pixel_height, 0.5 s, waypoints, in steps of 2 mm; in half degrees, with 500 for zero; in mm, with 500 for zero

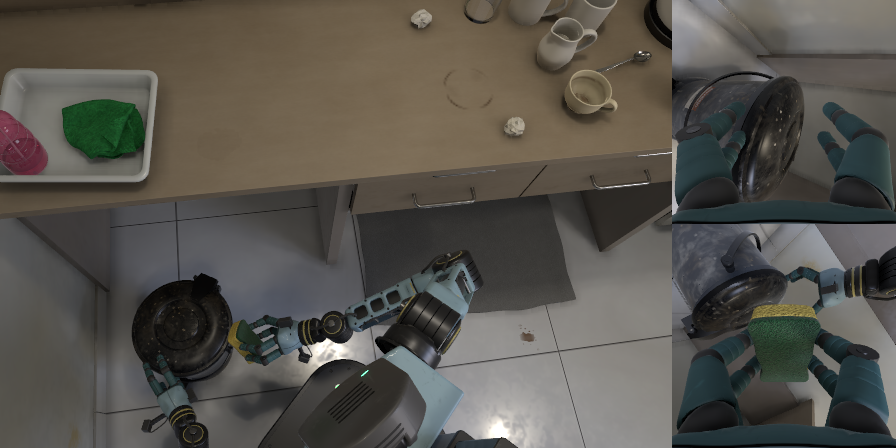R -116 1414 251, -93 35 -10, -12 -56 -82, 45, tips 19 -30 131, 19 31 131, -19 31 131, -19 -31 131. L -339 1499 188, -50 44 74, -25 -90 37, 80, tips 19 48 131, 19 -48 131, -19 -52 131, -19 48 131. Camera 1847, 6 93 37, 100 -6 0

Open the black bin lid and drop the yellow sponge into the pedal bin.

R250341216500500500485t500504500i500495499m500495499r500505499 L158357215496500502501t500500500i500500500m500507501r500500500
